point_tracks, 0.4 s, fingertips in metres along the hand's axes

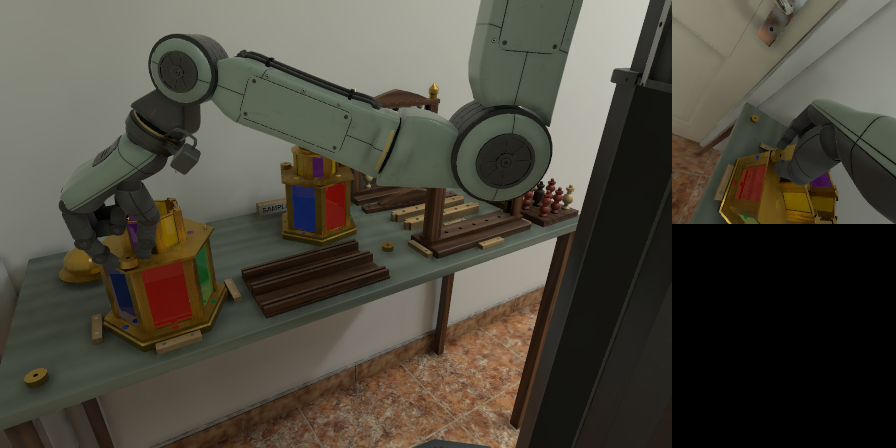R -281 39 543, -4 79 61, -97 11 -20, 6, tips 14 37 148, 25 73 150, 8 52 85, -13 50 75. Base. Camera 423, -1 -90 -43
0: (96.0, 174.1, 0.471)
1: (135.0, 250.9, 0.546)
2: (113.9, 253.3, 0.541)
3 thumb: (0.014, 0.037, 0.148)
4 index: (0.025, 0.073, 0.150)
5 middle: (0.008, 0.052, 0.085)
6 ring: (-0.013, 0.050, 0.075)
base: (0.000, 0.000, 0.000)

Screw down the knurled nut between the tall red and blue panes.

0: (95.8, 173.7, 0.470)
1: (137.4, 250.4, 0.546)
2: (110.9, 253.4, 0.539)
3 thumb: (0.019, 0.032, 0.149)
4 index: (0.021, 0.078, 0.150)
